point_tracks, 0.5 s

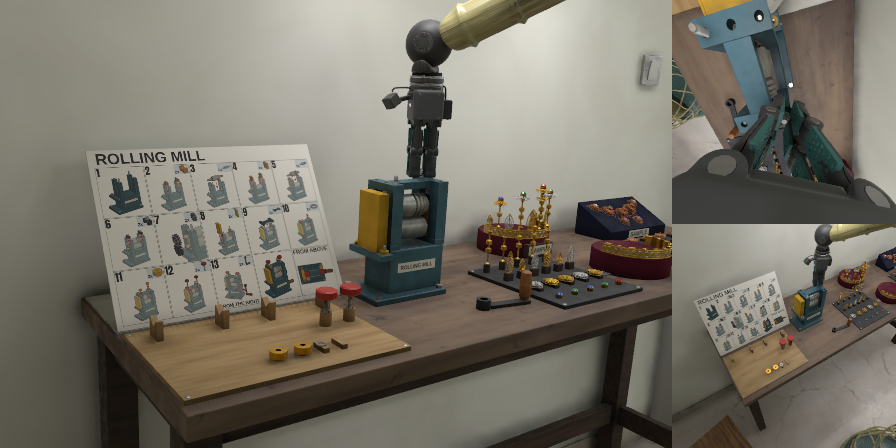R 164 -109 1329, -4 98 21, -7 -21 97, 11. Base. Camera 400, 4 -98 -22
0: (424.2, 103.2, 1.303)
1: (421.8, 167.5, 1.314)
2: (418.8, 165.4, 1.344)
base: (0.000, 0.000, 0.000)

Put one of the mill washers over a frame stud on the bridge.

0: (424.2, 103.4, 1.304)
1: (422.5, 168.2, 1.307)
2: (418.0, 165.0, 1.351)
